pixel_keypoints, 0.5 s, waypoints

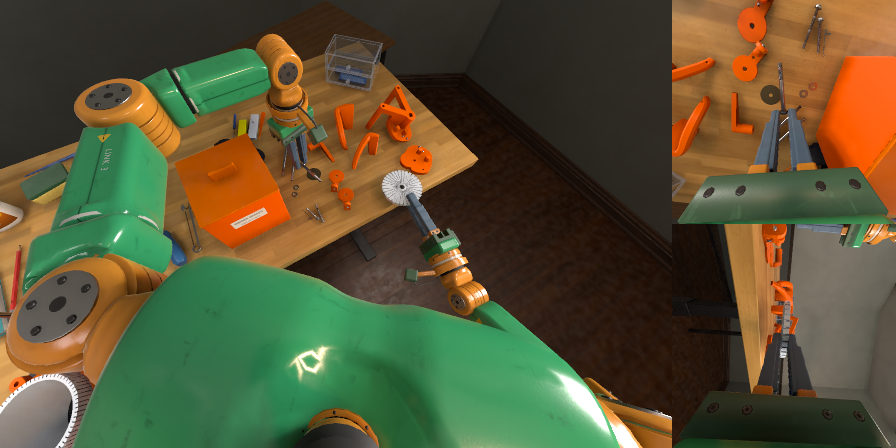R 172 -54 527, -36 -86 38, 1 -41 -91, 9. L -86 -149 544, -2 36 93, -69 67 -27, 11. Camera 502, 0 -40 -92

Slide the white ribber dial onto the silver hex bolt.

R603510376561450398565440417 L455256233482340304491331278
